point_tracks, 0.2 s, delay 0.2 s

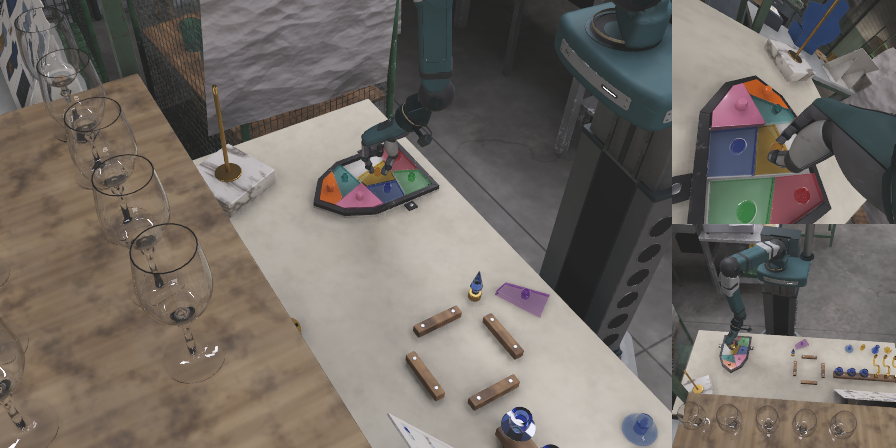R 94 -126 1650, 0 73 68, -98 -14 15, 6, tips 17 31 124, 16 59 126, 6 45 63. Camera 1151, -1 -69 -73
0: (378.5, 124.1, 1.569)
1: (381.8, 168.4, 1.648)
2: (370.8, 166.9, 1.652)
3: (0.017, 0.031, 0.124)
4: (0.016, 0.059, 0.126)
5: (0.006, 0.045, 0.063)

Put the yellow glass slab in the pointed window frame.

0: (378.5, 124.1, 1.569)
1: (382.2, 168.4, 1.648)
2: (370.5, 166.8, 1.652)
3: (0.017, 0.029, 0.124)
4: (0.016, 0.061, 0.126)
